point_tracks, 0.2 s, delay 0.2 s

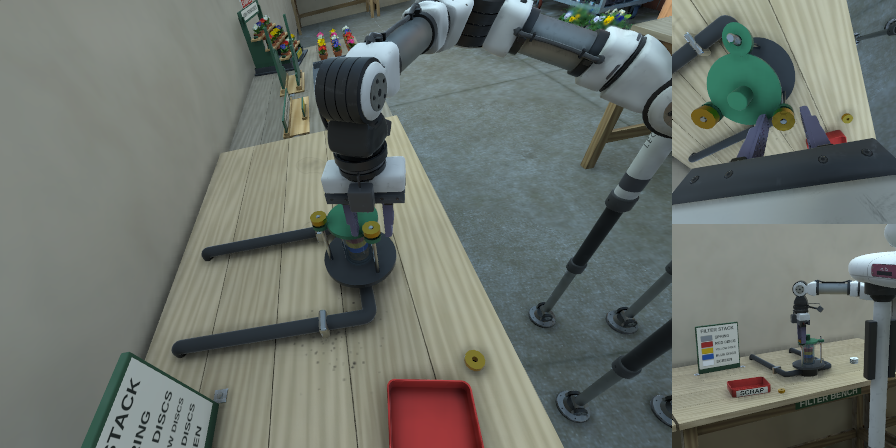R 58 6 490, 18 69 70, 97 0 -26, 44. Base. Camera 534, -19 -69 -70
0: (361.5, 166.2, 0.406)
1: (351.3, 226.4, 0.498)
2: (390.4, 226.7, 0.481)
base: (0.000, 0.000, 0.000)

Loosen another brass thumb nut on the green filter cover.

0: (361.2, 166.4, 0.405)
1: (363.0, 226.7, 0.492)
2: (377.7, 226.8, 0.486)
